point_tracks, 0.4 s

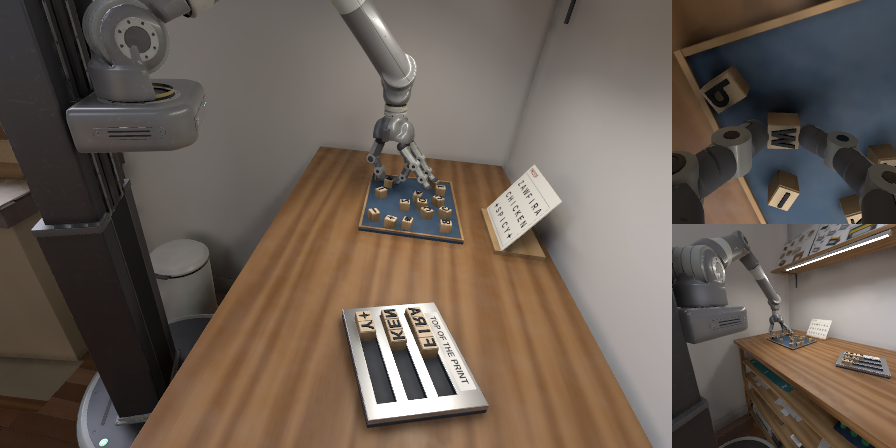R 158 -140 1073, 0 86 51, 87 25 -42, 22, tips 0 -24 176, 30 117 164, 0 21 178, -30 118 162. Base. Camera 484, 5 -85 -53
0: (392.5, 134.8, 1.012)
1: (382.5, 173.8, 1.082)
2: (396.0, 176.6, 1.064)
3: (0.000, -0.024, 0.176)
4: (0.030, 0.117, 0.164)
5: (0.000, 0.021, 0.178)
6: (-0.030, 0.118, 0.162)
base: (0.000, 0.000, 0.000)

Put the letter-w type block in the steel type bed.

0: (394.6, 120.9, 0.985)
1: (386.6, 162.2, 1.052)
2: (395.6, 164.0, 1.040)
3: (0.000, -0.021, 0.175)
4: (0.030, 0.117, 0.163)
5: (0.000, 0.017, 0.177)
6: (-0.030, 0.111, 0.168)
